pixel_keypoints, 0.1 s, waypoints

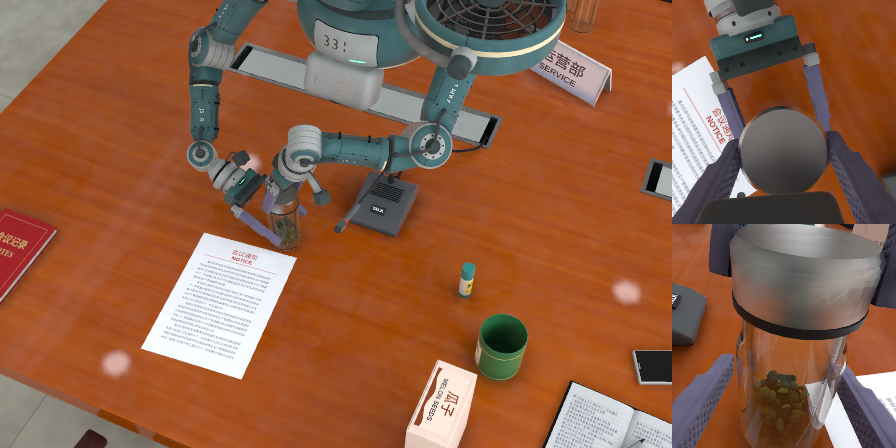R -98 2 1853, 78 62 -5, -56 65 -51, 80. L -107 -54 1787, -23 38 90, 72 -56 42, 66. Camera 1510, -1 -62 -79

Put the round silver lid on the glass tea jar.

R407446499466477500437524500 L459416501457441500433477499
